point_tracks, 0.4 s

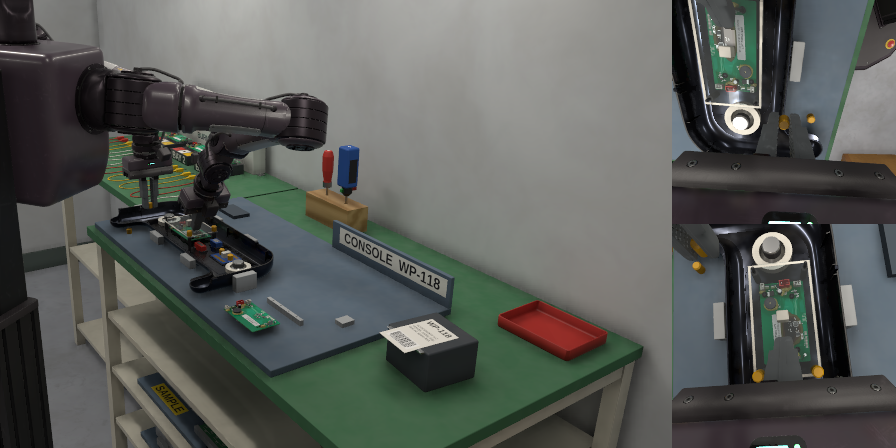R -344 1 1726, -34 65 68, 80 -18 57, 0. L -463 -53 1749, -4 94 35, -80 18 -57, 12. Base. Camera 664, 4 -94 -34
0: (205.6, 190.1, 1.644)
1: (191.2, 224.2, 1.720)
2: (198.7, 222.7, 1.731)
10: (146.1, 154.9, 1.707)
11: (142.7, 202.7, 1.740)
12: (154.8, 200.6, 1.758)
base: (0.000, 0.000, 0.000)

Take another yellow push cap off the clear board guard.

0: (205.7, 192.3, 1.646)
1: (191.3, 226.7, 1.721)
2: (198.8, 225.3, 1.732)
10: (128.8, 173.4, 1.697)
11: (127.7, 220.8, 1.733)
12: (135.5, 219.4, 1.745)
